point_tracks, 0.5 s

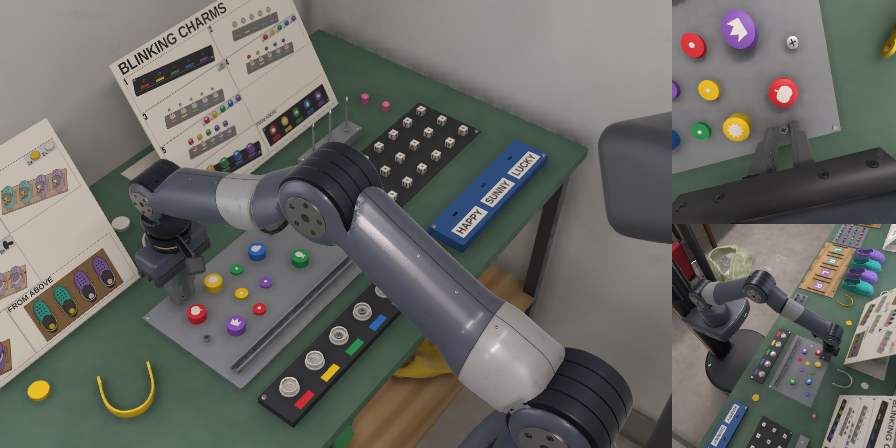R -249 109 1365, 1 71 70, -62 56 -55, 18. Base. Camera 1874, 0 -70 -71
0: (169.9, 238.9, 1.281)
1: (189.2, 283.6, 1.376)
2: (172.2, 297.9, 1.355)
base: (0.000, 0.000, 0.000)

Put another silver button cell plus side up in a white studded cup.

0: (170.5, 240.5, 1.283)
1: (187.5, 286.8, 1.375)
2: (175.0, 297.4, 1.360)
